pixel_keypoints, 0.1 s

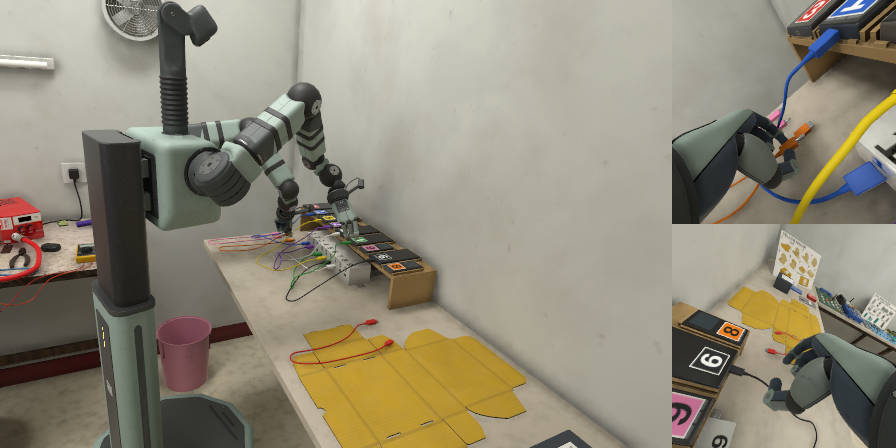R 57 41 1289, 26 89 37, 16 34 -93, 15, tips 14 21 91, 14 59 92, 5 37 62, -8 34 55. L -182 46 1657, 10 90 43, 48 33 -81, 2, tips 14 -28 90, 15 -49 92, 5 -38 53, -8 -35 47. Base. Camera 647, 8 -94 -33

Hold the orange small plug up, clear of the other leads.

R510459509517512509518520502t500500500i500500500m500500500r500500499 L438468502444513503444512497t501493497i501507496m500500500r500501500 B500500500
